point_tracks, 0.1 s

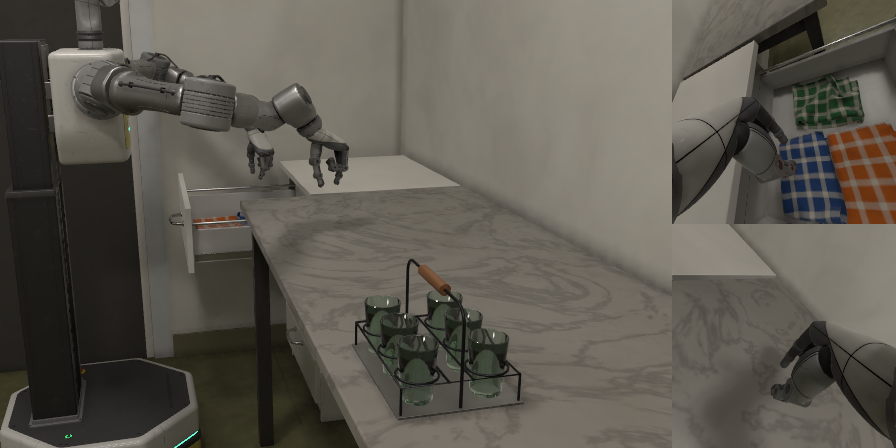R -18 -113 1909, 0 96 26, 85 -14 51, 17, tips 15 27 134, 16 74 136, 7 47 80, -11 43 71. L -275 -178 2588, -15 87 47, -66 -44 60, 17, tips 15 -27 134, 17 -74 135, 7 -47 80, -11 -44 71. Base. Camera 1319, 0 -96 -26
0: (327.6, 132.4, 1.878)
1: (321.7, 179.9, 1.900)
2: (334.0, 178.3, 1.919)
3: (0.015, 0.027, 0.134)
4: (0.016, 0.074, 0.136)
5: (0.007, 0.047, 0.080)
6: (-0.011, 0.043, 0.071)
10: (259.2, 139.9, 2.531)
11: (252.5, 169.6, 2.599)
12: (259.0, 173.9, 2.577)
13: (0.015, -0.027, 0.134)
14: (0.017, -0.074, 0.135)
15: (0.007, -0.047, 0.080)
16: (-0.011, -0.044, 0.071)
base: (0.000, 0.000, 0.000)

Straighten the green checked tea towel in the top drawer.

0: (327.7, 132.4, 1.878)
1: (321.7, 179.9, 1.900)
2: (334.1, 178.3, 1.919)
4: (0.017, 0.074, 0.136)
10: (262.0, 142.1, 2.517)
11: (253.5, 172.9, 2.577)
12: (261.5, 176.8, 2.557)
13: (0.015, -0.026, 0.134)
14: (0.016, -0.075, 0.135)
